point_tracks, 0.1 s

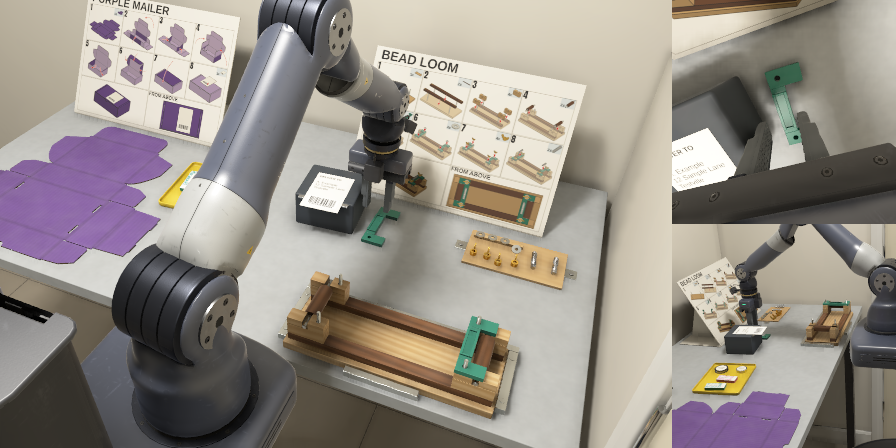R 81 -42 1199, -2 77 63, 92 27 -30, 32. Base. Camera 789, 2 -77 -64
0: (380.1, 149.5, 1.124)
1: (363.8, 198.1, 1.207)
2: (388.7, 204.9, 1.192)
base: (0.000, 0.000, 0.000)

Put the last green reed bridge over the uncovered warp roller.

0: (380.6, 151.1, 1.124)
1: (364.2, 199.5, 1.208)
2: (389.1, 206.3, 1.193)
